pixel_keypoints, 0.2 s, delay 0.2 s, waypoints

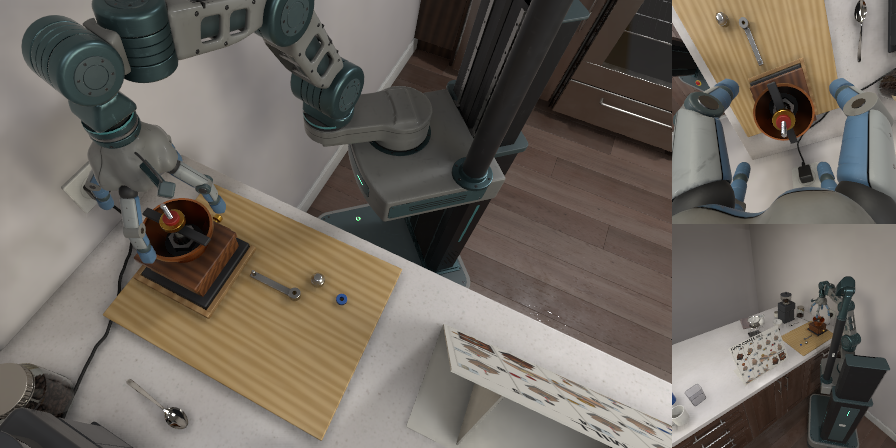R -268 -32 664, -1 51 86, -100 -3 1, 154, tips 0 -86 157, 87 0 158, 0 87 158, -88 0 158. Base. Camera 1699, 1 -50 -87

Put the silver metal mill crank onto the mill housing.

R353389480414481480318482451t500520500i481500500m500482500r518500500 B500500500
